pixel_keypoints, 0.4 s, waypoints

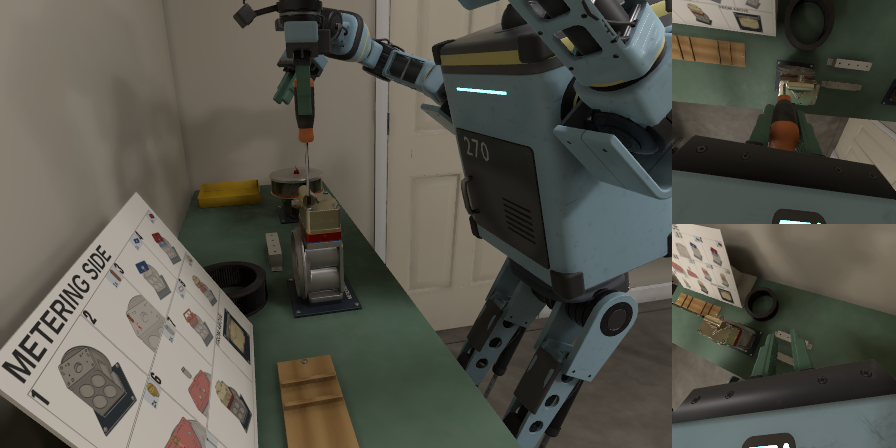R -121 -288 973, -44 89 -16, -70 -23 68, 20. L -51 -192 696, 3 94 35, -9 -35 93, 29. Base. Camera 1276, -3 -94 -35

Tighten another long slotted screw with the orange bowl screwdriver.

R470246500452311500441310500 L465205501466323489469326513 B500500500
